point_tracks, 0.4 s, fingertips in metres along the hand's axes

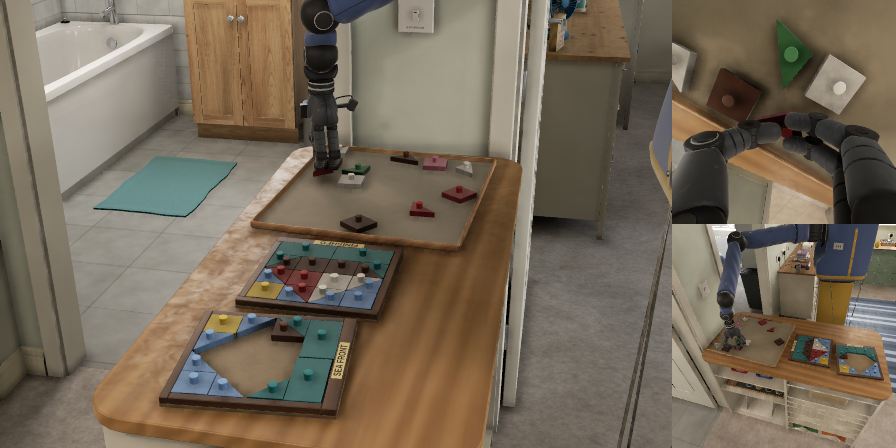R -31 -136 2085, 1 91 42, 23 40 -89, 2, tips 0 -14 158, 15 10 160, -15 10 160. Base. Camera 777, -2 -91 -42
0: (320.7, 115.5, 2.035)
1: (320.5, 163.1, 2.095)
2: (322.6, 166.3, 2.076)
3 thumb: (0.000, -0.014, 0.158)
4 index: (0.015, 0.010, 0.160)
5 middle: (-0.015, 0.010, 0.160)
base: (0.000, 0.000, 0.000)

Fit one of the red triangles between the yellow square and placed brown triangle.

0: (317.6, 109.9, 1.982)
1: (317.9, 159.0, 2.041)
2: (319.3, 162.1, 2.023)
3 thumb: (0.000, -0.012, 0.157)
4 index: (0.015, 0.008, 0.159)
5 middle: (-0.015, 0.009, 0.160)
